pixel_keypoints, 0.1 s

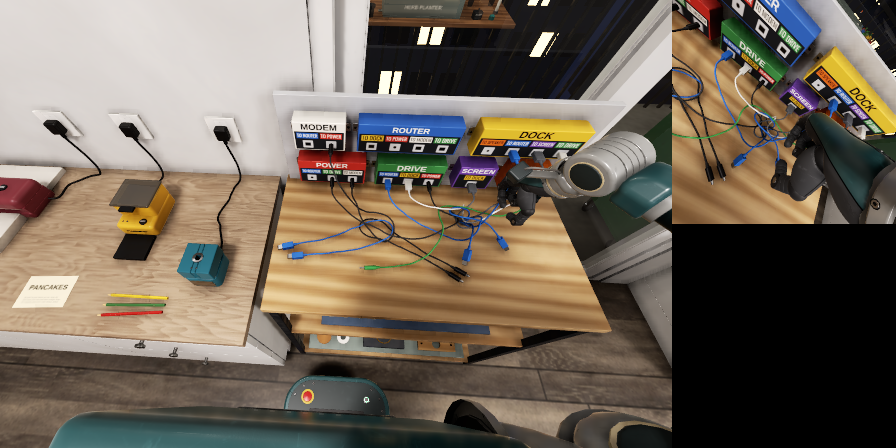R 369 -21 596, 2 70 72, 2 -72 70, 11, tips 18 28 106, 17 66 108, 6 43 74, -10 40 66, -22 39 59. Base. Head 3 57. Camera 664, 0 -54 -84

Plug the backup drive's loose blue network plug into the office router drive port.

R684421513667497505659484507t500500500i500500500m500500500r500500499l501500499 E499500
